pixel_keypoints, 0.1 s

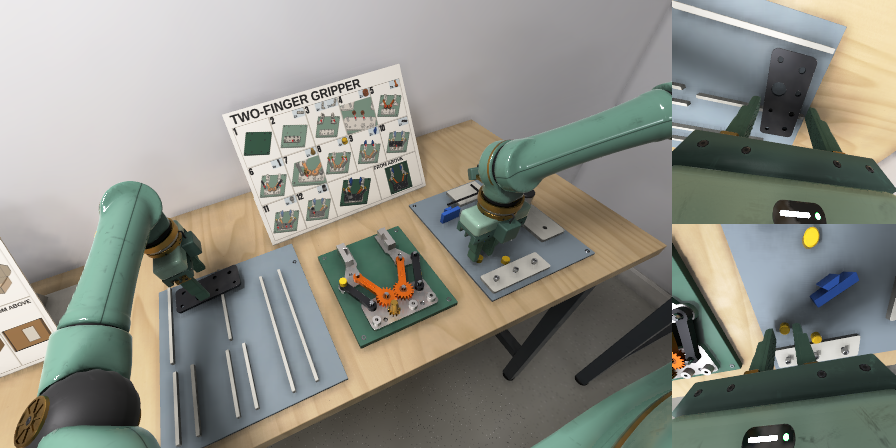R 288 54 640, 10 69 72, 92 -34 20, 25. L -273 112 645, 20 65 74, -39 -64 67, 64. Base. Camera 556, -10 -69 -72

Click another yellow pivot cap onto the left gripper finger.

R657480513633550511652538511 L329528500 B500500500
